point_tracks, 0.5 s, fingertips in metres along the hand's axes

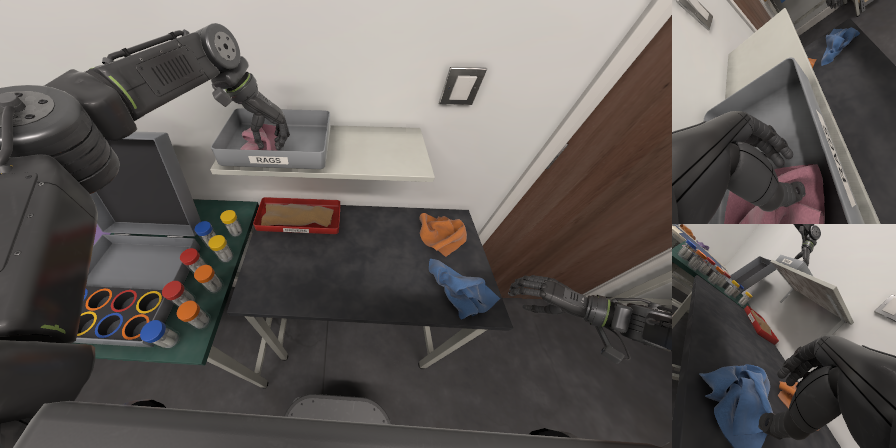R 461 189 620, -40 31 87, -69 -72 -6, 40, tips 13 13 105, 17 66 105, 3 66 105, -11 66 102, -23 68 92. L -159 -190 594, -20 66 73, -94 9 -34, 26, tips 13 -20 104, 18 -59 105, 3 -58 105, -11 -59 102, -23 -60 92. Base. Camera 708, 0 -63 -78
0: (579.9, 296.3, 0.516)
1: (527.6, 307.1, 0.621)
2: (512.0, 290.2, 0.618)
3 thumb: (0.013, 0.013, 0.105)
4 index: (0.017, 0.066, 0.105)
5 middle: (0.003, 0.066, 0.105)
6 ring: (-0.011, 0.066, 0.102)
7 little: (-0.023, 0.068, 0.092)
10: (269.1, 91.1, 0.507)
11: (258.8, 143.3, 0.586)
12: (278.4, 143.6, 0.602)
13 thumb: (0.013, -0.020, 0.104)
14 index: (0.018, -0.059, 0.105)
15 middle: (0.003, -0.058, 0.105)
16 ring: (-0.011, -0.059, 0.102)
17 little: (-0.023, -0.060, 0.092)
base: (0.000, 0.000, 0.000)

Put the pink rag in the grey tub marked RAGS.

0: (579.9, 296.2, 0.516)
1: (527.6, 307.1, 0.622)
2: (512.0, 290.2, 0.618)
5 middle: (0.003, 0.065, 0.105)
7 little: (-0.023, 0.067, 0.092)
10: (267.0, 95.5, 0.512)
11: (259.9, 146.7, 0.594)
12: (274.0, 146.9, 0.605)
13 thumb: (0.013, -0.026, 0.104)
14 index: (0.018, -0.052, 0.105)
15 middle: (0.003, -0.052, 0.105)
16 ring: (-0.011, -0.051, 0.102)
17 little: (-0.023, -0.051, 0.092)
